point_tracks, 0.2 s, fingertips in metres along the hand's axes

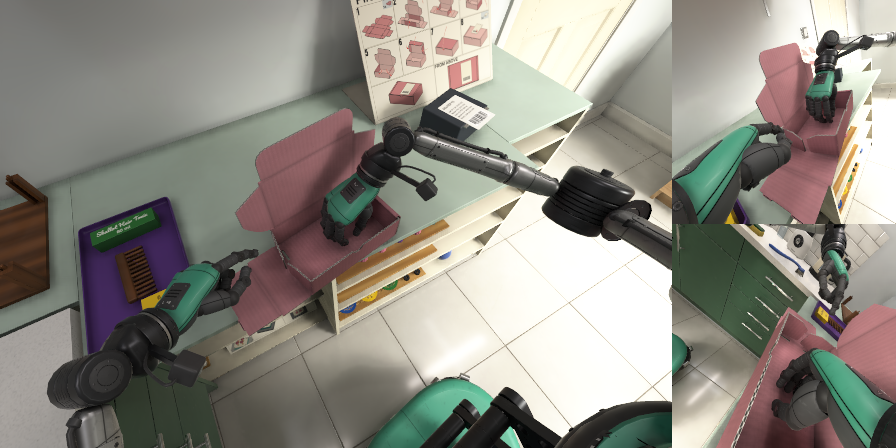R 28 23 642, 3 56 83, -84 47 -29, 17, tips 15 30 124, 21 62 125, 4 62 125, -12 63 122, -27 65 110. L -155 116 514, 38 30 88, -6 95 -29, 0, tips 36 -82 94, 29 -115 119, 5 -40 74, -10 -37 76, -24 -38 77. Base. Camera 1464, -3 -56 -83
0: (349.4, 197.4, 0.543)
1: (356.1, 230.0, 0.647)
2: (341.4, 238.5, 0.637)
3 thumb: (0.015, 0.030, 0.124)
4 index: (0.021, 0.062, 0.125)
5 middle: (0.004, 0.062, 0.125)
6 ring: (-0.012, 0.063, 0.122)
7 little: (-0.027, 0.065, 0.110)
10: (181.3, 284.2, 0.409)
11: (239.7, 299.6, 0.511)
12: (241.5, 287.2, 0.517)
13 thumb: (0.036, -0.082, 0.094)
14 index: (0.029, -0.115, 0.119)
15 middle: (0.005, -0.040, 0.074)
16 ring: (-0.010, -0.037, 0.076)
17 little: (-0.024, -0.038, 0.077)
base: (0.000, 0.000, 0.000)

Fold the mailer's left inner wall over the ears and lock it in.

0: (349.2, 200.9, 0.553)
1: (355.9, 232.8, 0.657)
2: (341.9, 241.0, 0.647)
3 thumb: (0.016, 0.032, 0.125)
5 middle: (0.004, 0.063, 0.125)
6 ring: (-0.012, 0.063, 0.121)
7 little: (-0.027, 0.065, 0.109)
10: (181.0, 283.6, 0.410)
11: (239.4, 299.1, 0.512)
12: (241.2, 286.7, 0.518)
13 thumb: (0.033, -0.080, 0.095)
14 index: (0.029, -0.110, 0.122)
15 middle: (0.005, -0.040, 0.065)
16 ring: (-0.010, -0.036, 0.063)
17 little: (-0.021, -0.037, 0.055)
